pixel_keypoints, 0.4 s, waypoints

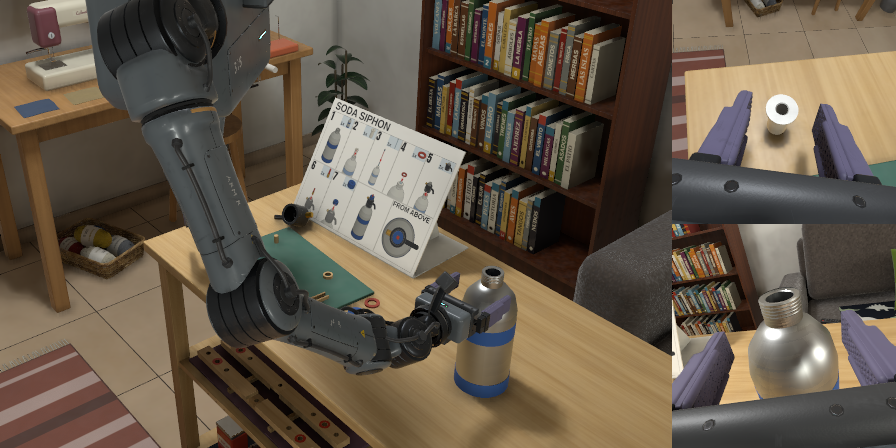R 245 119 1463, 67 -32 67, 74 34 -58, 94. L -311 -15 1958, -27 11 96, 94 -17 29, 54. Base. Camera 1847, 0 -86 -51

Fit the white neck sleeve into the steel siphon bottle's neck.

R614637522625580521680617523 L371483514380489513348497513
